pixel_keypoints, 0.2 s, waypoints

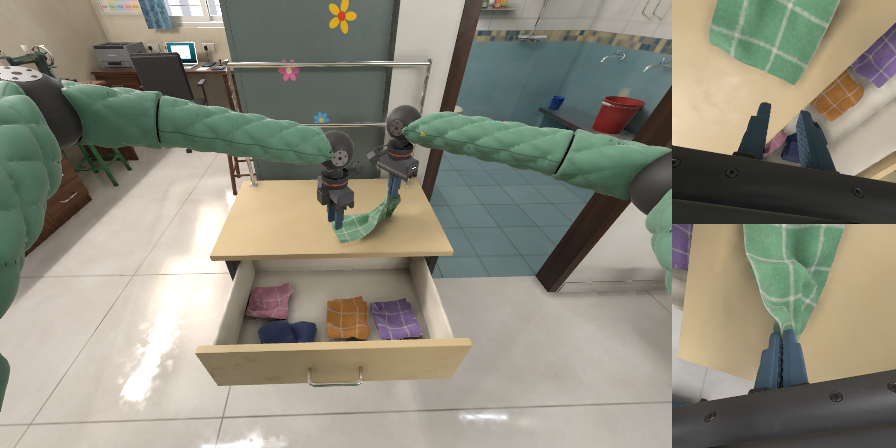R 173 -94 827, 0 78 63, -61 -50 61, 2. L -3 -8 756, 0 77 64, 50 56 -66, 28. Base. Head 0 39. Camera 1360, 0 -77 -64

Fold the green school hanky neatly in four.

R562398503558455506555452499 L502441509505502507497489507 B500500500
